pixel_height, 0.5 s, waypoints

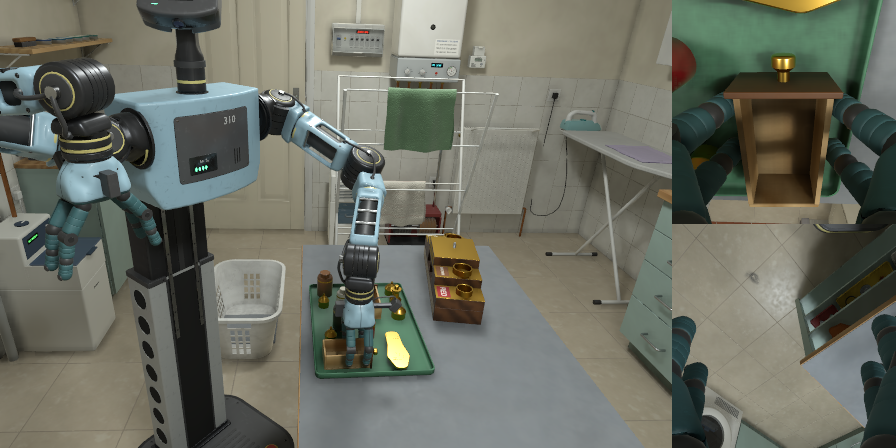R -314 315 592, 0 100 0, 61 0 80, 112, tips 19 -66 131, 19 66 131, -19 66 131, -19 -66 131. L 67 673 834, 0 100 0, 9 0 -100, 55, tips 19 35 131, 19 -36 131, -19 -35 131, -19 35 131. Base. Camera 707, 1 41 91, 100 -4 0

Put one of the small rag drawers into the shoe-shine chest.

R105248393500500500500 L358323092500489500483t500483497i500526494m500526493r500474493
